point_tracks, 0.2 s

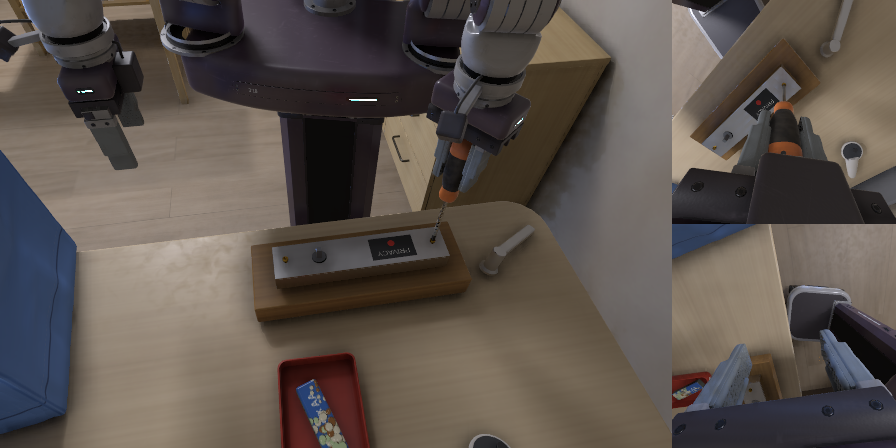R -279 -115 572, -2 61 80, -17 -79 59, 75. L 156 -68 555, -2 62 79, 72 55 -42, 30. Base. Camera 621, 2 -62 -79
0: (86.9, 54.5, 0.476)
1: (121.9, 161.9, 0.544)
2: (130.3, 114.5, 0.600)
10: (481.4, 91.3, 0.461)
11: (471.4, 180.6, 0.545)
12: (439.3, 161.3, 0.566)
base: (0.000, 0.000, 0.000)

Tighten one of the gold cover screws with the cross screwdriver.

0: (86.9, 54.3, 0.476)
1: (121.8, 161.8, 0.544)
2: (130.3, 114.4, 0.600)
10: (482.1, 92.6, 0.462)
11: (463.7, 182.2, 0.545)
12: (446.8, 161.2, 0.568)
